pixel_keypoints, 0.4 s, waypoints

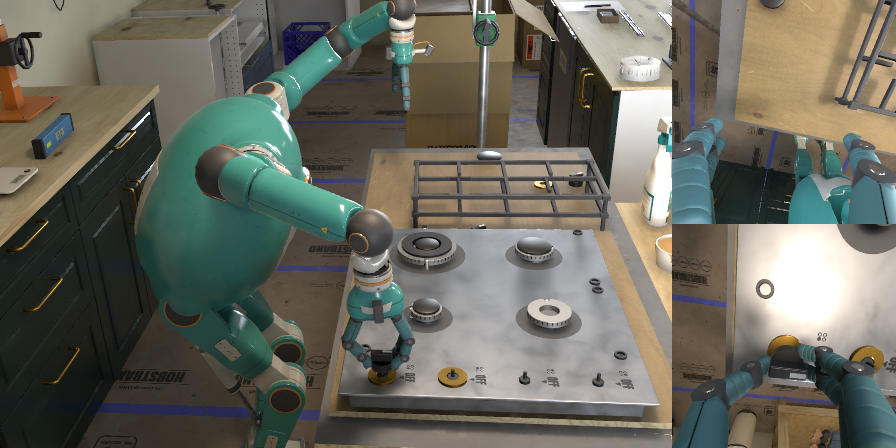R 72 220 1265, 9 88 46, 99 -12 4, 24, tips 0 -20 144, 12 21 146, -12 22 146. L 177 -342 2057, 5 89 46, 6 46 -89, 126, tips 0 75 145, 12 -74 147, -12 -74 147. Base. Camera 868, -5 -89 -45

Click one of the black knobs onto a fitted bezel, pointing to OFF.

R538615503533707503552704503t500539477i500464481m500463481 L565241500 B500500500
